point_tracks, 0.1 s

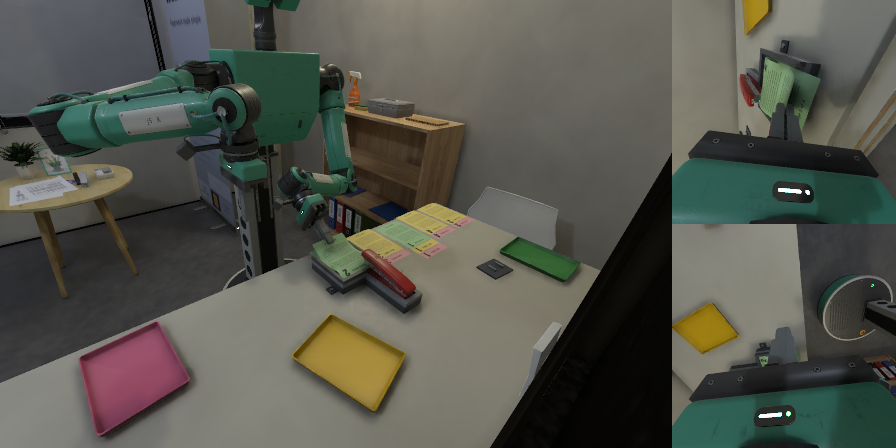R -181 -19 618, -4 87 49, -64 -40 66, 0. L -20 45 826, 52 80 -30, -37 52 77, 2. Base. Camera 1361, 4 -87 -49
0: (240.3, 156.4, 0.560)
1: (249.1, 215.4, 0.612)
2: (244.7, 211.7, 0.625)
10: (306.4, 205.1, 0.862)
11: (326.2, 241.3, 0.835)
12: (329.0, 237.5, 0.818)
base: (0.000, 0.000, 0.000)

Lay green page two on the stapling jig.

0: (240.2, 156.5, 0.560)
1: (249.1, 215.5, 0.612)
2: (244.6, 211.8, 0.625)
10: (306.7, 205.1, 0.863)
11: (325.8, 242.3, 0.840)
12: (330.1, 236.4, 0.814)
